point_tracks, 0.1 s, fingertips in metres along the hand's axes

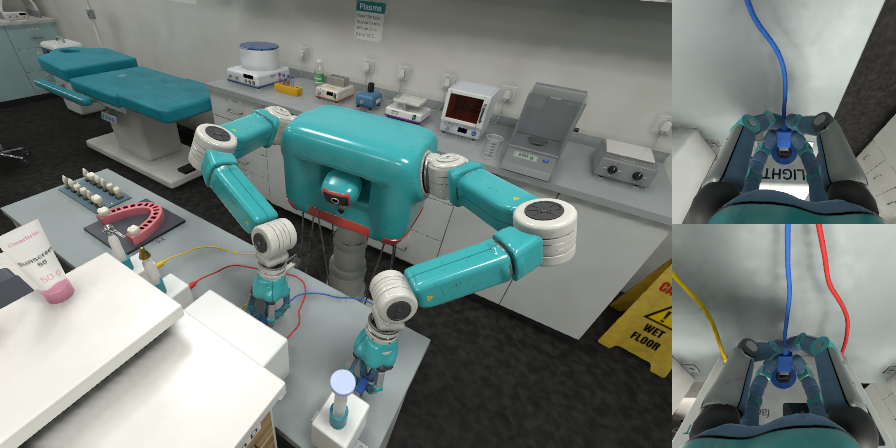R -156 213 774, -15 87 47, 24 50 -83, 14, tips 0 -8 122, 12 0 122, 0 19 122, -16 0 122. L 60 308 670, -17 87 47, 95 2 31, 15, tips 0 11 122, 9 0 122, 0 -18 123, -18 0 122. Base. Camera 695, 5 -79 -61
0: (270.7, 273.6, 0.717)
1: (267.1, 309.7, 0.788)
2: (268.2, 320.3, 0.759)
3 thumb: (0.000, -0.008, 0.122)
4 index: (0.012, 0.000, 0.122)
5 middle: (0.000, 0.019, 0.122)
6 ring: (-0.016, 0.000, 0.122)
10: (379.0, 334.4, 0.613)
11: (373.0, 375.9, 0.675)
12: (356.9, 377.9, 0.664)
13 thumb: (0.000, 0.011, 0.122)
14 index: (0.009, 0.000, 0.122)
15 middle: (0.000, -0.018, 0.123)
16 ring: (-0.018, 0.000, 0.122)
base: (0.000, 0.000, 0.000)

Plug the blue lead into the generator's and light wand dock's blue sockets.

0: (266.6, 276.7, 0.709)
1: (264.6, 314.0, 0.777)
2: (265.2, 320.5, 0.761)
3 thumb: (0.000, 0.001, 0.117)
4 index: (-0.002, 0.000, 0.114)
5 middle: (0.000, 0.004, 0.115)
6 ring: (-0.002, 0.000, 0.115)
10: (376.1, 339.3, 0.606)
11: (367.6, 380.3, 0.667)
12: (358.2, 381.8, 0.661)
13 thumb: (0.000, 0.003, 0.118)
14 index: (-0.004, 0.000, 0.114)
15 middle: (0.000, -0.002, 0.115)
16 ring: (-0.003, 0.000, 0.115)
